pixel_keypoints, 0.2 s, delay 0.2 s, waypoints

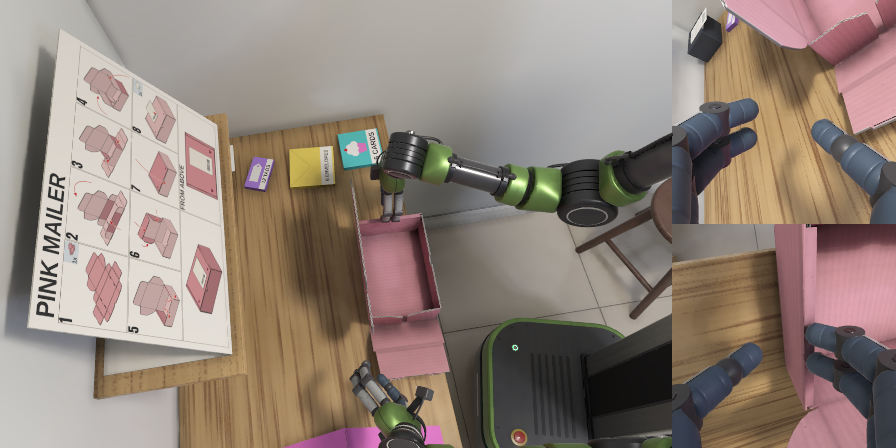R 117 -35 1189, -2 65 76, 12 75 -65, 30, tips 0 -24 145, 12 23 146, -12 23 147. L 69 285 971, -33 -47 82, 70 46 54, 37, tips 0 28 146, 12 -26 147, -12 -26 147. Base. Camera 1966, -5 -43 -90

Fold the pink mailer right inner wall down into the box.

R556422507549468505552489509t500500499i500493500m500500500 L596806515575755518563732532t500497499i500502499m500503499 B500500500
